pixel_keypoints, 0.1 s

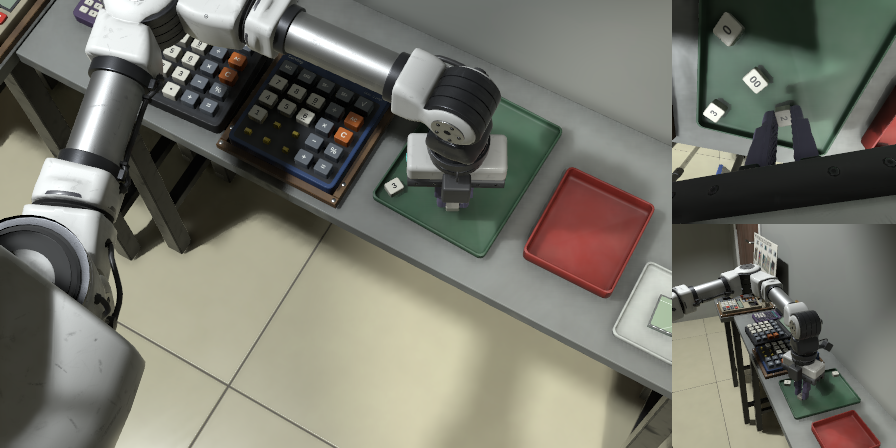R 143 -34 1364, 6 40 92, 100 2 -7, 16. Camera 1278, -6 -39 -92

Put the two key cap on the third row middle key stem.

R611371484599441485616441486
